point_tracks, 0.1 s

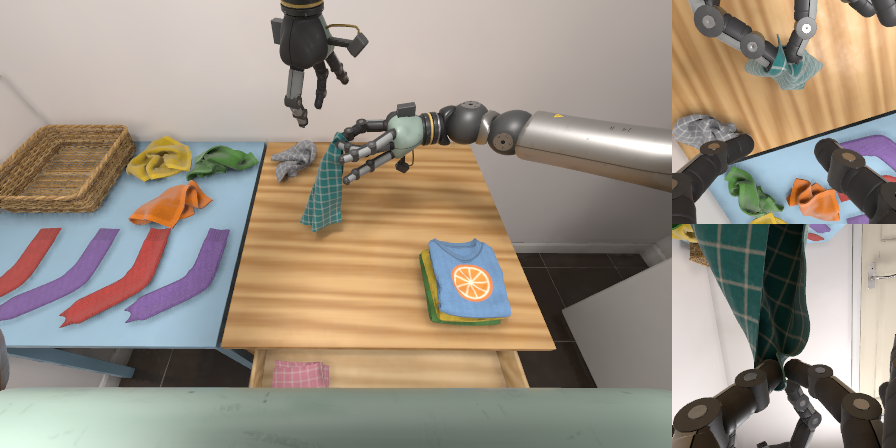R 17 -163 538, -99 12 8, 5 81 -58, 0, tips 0 -10 146, 23 84 143, 0 8 148, -23 78 145. L -46 -213 504, 0 58 81, -42 74 -53, 43, tips 0 31 145, 23 -103 129, 0 -29 147, -23 -102 130. Base. Head 0 54. Camera 1444, 0 -58 -82
0: (405.6, 131.2, 0.528)
1: (343.5, 137.0, 0.544)
2: (344.2, 143.4, 0.532)
3: (0.000, -0.010, 0.146)
4: (0.023, 0.084, 0.143)
5: (0.000, 0.008, 0.148)
6: (-0.023, 0.078, 0.145)
10: (303.7, 32.4, 0.406)
11: (301.6, 116.5, 0.487)
12: (317.6, 98.9, 0.520)
13: (0.000, 0.031, 0.145)
14: (0.023, -0.103, 0.129)
15: (0.000, -0.029, 0.147)
16: (-0.023, -0.102, 0.130)
base: (0.000, 0.000, 0.000)
head: (0.001, 0.950)

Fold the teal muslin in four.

0: (406.7, 126.9, 0.521)
1: (343.8, 132.9, 0.537)
2: (344.5, 139.4, 0.525)
3: (0.000, 0.003, 0.140)
4: (0.023, 0.089, 0.139)
5: (0.000, -0.010, 0.139)
10: (303.5, 24.9, 0.399)
11: (301.2, 111.7, 0.479)
12: (317.6, 94.0, 0.513)
14: (0.023, -0.102, 0.130)
16: (-0.023, -0.102, 0.129)
head: (0.003, 0.950)
